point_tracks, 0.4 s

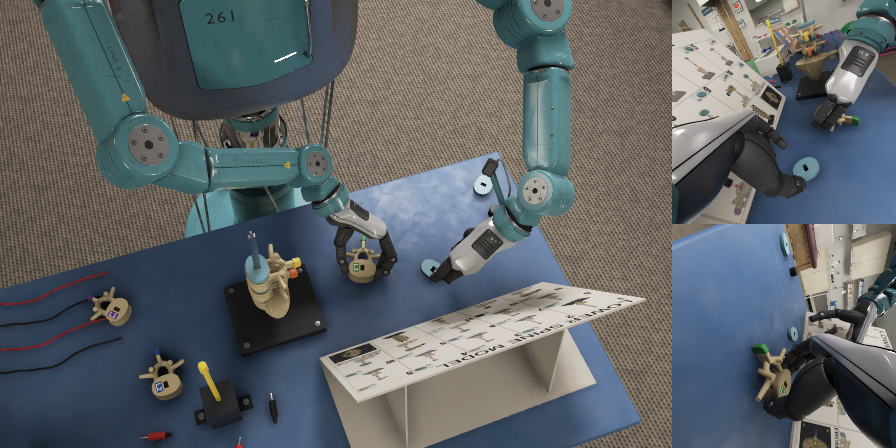R 45 78 1251, -5 88 47, 100 7 -2, 42, tips 15 19 124, 24 76 125, 7 76 125. L 189 67 1217, -28 27 92, 62 -68 39, 32, tips 15 -15 125, 15 -79 125, 6 -43 75. Base. Camera 1151, 1 -48 -87
0: (365.6, 206.7, 1.195)
1: (343.2, 266.0, 1.252)
2: (378.0, 268.5, 1.251)
3: (0.015, 0.019, 0.124)
4: (0.024, 0.076, 0.125)
5: (0.007, 0.076, 0.125)
10: (477.9, 245.3, 1.107)
11: (453.3, 251.6, 1.227)
12: (436.7, 272.8, 1.207)
13: (0.015, -0.015, 0.125)
14: (0.015, -0.079, 0.125)
15: (0.006, -0.043, 0.075)
base: (0.000, 0.000, 0.000)

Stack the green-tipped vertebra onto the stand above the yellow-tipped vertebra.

0: (366.4, 199.6, 1.171)
1: (347.0, 260.3, 1.228)
2: (373.9, 262.8, 1.227)
3: (0.016, 0.039, 0.120)
4: (0.023, 0.065, 0.123)
5: (0.006, 0.065, 0.122)
10: (477.8, 245.3, 1.107)
11: (453.4, 251.5, 1.227)
12: (436.6, 272.8, 1.207)
14: (0.015, -0.080, 0.125)
